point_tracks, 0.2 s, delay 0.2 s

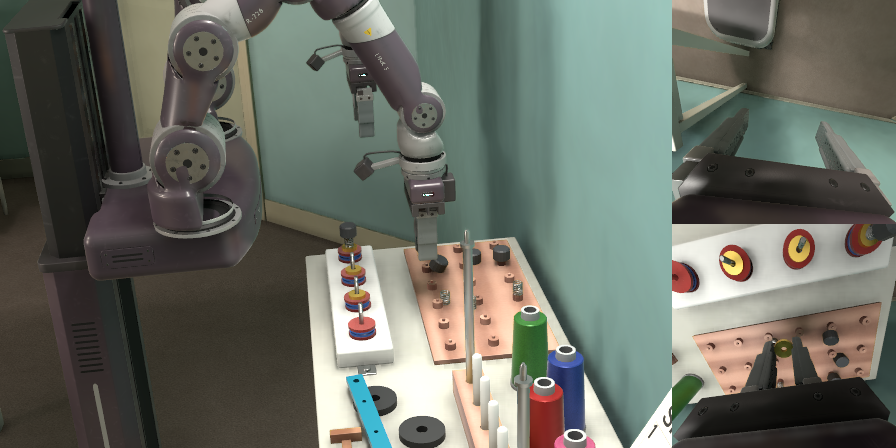R 138 36 1610, 7 91 41, -6 -41 91, 25. L 54 -198 2040, 7 91 41, -8 -40 91, 94. Base. Camera 776, -7 -91 -41
0: (422.1, 173.5, 1.561)
1: (427.2, 252.5, 1.590)
2: (423.1, 240.0, 1.631)
10: (359.0, 60.9, 1.992)
11: (359.9, 112.1, 2.092)
12: (366.0, 130.5, 1.988)
base: (0.000, 0.000, 0.000)

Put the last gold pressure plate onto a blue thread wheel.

0: (384.1, 191.4, 1.492)
1: (389.4, 273.2, 1.522)
2: (386.5, 261.1, 1.559)
10: (358.9, 60.9, 1.991)
11: (359.9, 112.0, 2.092)
12: (366.0, 130.5, 1.988)
